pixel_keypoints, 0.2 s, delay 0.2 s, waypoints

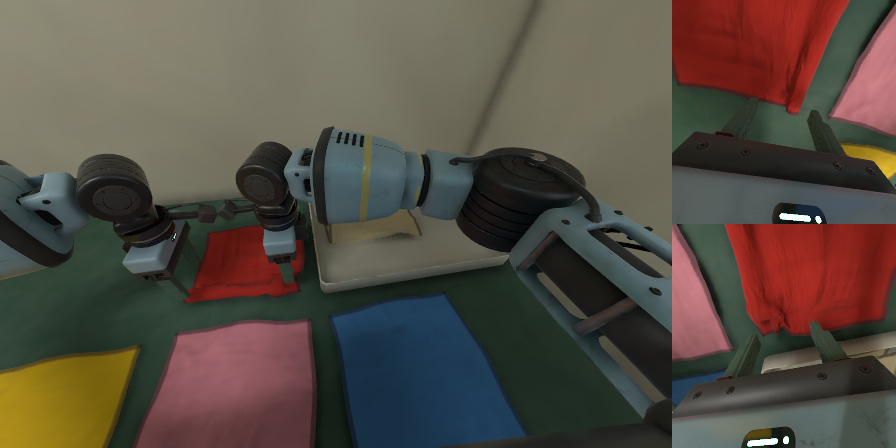R -98 76 471, -1 71 71, -16 -70 70, 70. L -290 101 446, 0 71 70, 18 69 -70, 70. Base. Head -5 45. Camera 442, 0 -71 -71

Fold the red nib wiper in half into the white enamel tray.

R441465543451556538451508533 L322484545348577540360525535 B500500500 E501500
